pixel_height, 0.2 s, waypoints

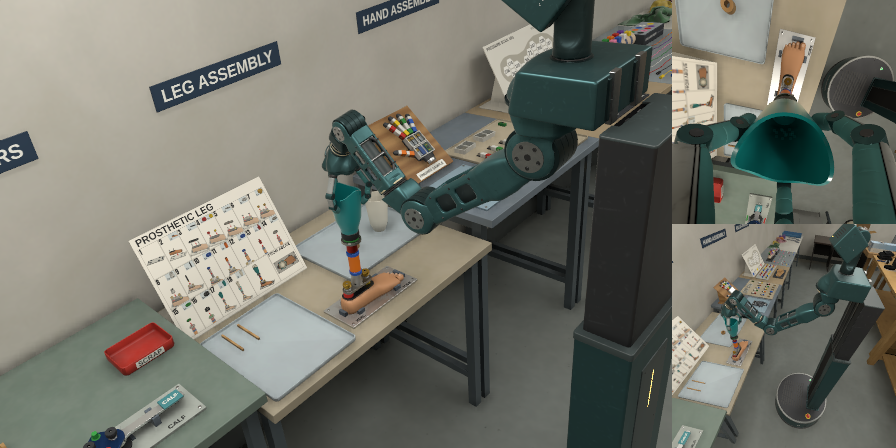R -80 771 1452, -2 100 2, 45 3 -89, 70, tips 0 -43 151, 38 22 151, -38 22 151. Base. Camera 1119, -7 50 86, 99 14 0

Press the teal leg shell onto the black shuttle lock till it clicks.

R346206328498500498485t500534488i461472479m542476479 B500500500
